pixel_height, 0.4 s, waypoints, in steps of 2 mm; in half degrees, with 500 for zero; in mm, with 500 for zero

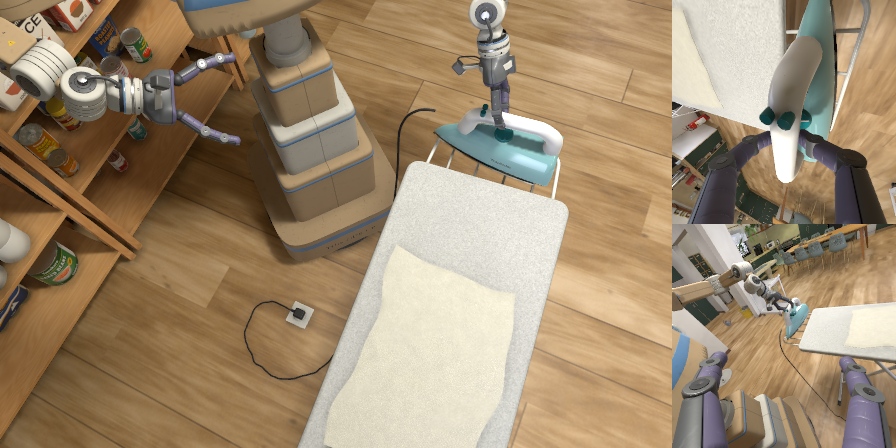R -271 765 580, 89 42 20, 2 39 -92, 126, tips 0 -74 146, 0 74 147. L 251 986 652, 20 85 -49, 34 41 85, 22, tips 0 21 146, 0 -18 146. Camera 2013, -10 91 39, 99 10 0

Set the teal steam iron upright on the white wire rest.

R229098624500500500500 L501114515500501500485t500472487i500537479
